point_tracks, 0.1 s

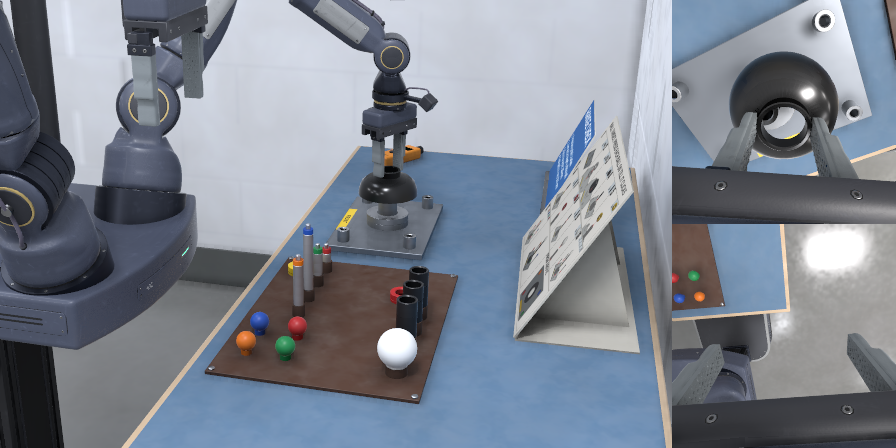R -176 -134 1011, -1 93 37, -24 36 -90, 110. L 102 -111 1829, 0 93 37, -69 27 -68, 47. Base. Camera 1482, 1 -93 -37
0: (164.8, -15.0, 0.966)
1: (194.1, 85.1, 1.069)
2: (145.9, 114.2, 0.952)
10: (389.1, 106.3, 1.784)
11: (376.3, 170.2, 1.806)
12: (398.5, 162.4, 1.852)
base: (0.000, 0.000, 0.000)

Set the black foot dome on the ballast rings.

0: (164.8, -15.0, 0.966)
1: (194.2, 85.0, 1.070)
2: (145.9, 114.1, 0.952)
10: (389.3, 106.1, 1.811)
11: (378.6, 168.3, 1.837)
12: (396.7, 162.0, 1.874)
